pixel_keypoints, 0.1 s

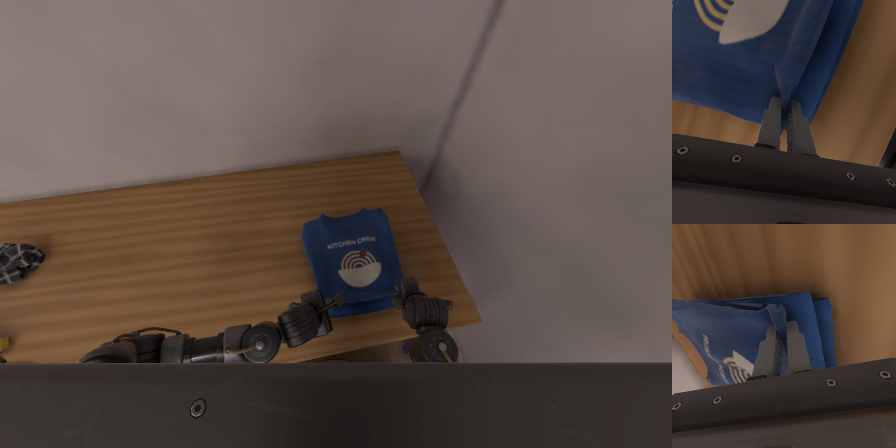R 194 203 789, -4 2 100, 17 98 -1, 9. L -22 238 764, 29 8 95, 29 94 -17, 9. Base. Head 0 56. Camera 1629, 0 -56 -83

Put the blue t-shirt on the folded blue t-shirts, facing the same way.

R575614502561594502563604501 L476635502493626503490615501 B500500500
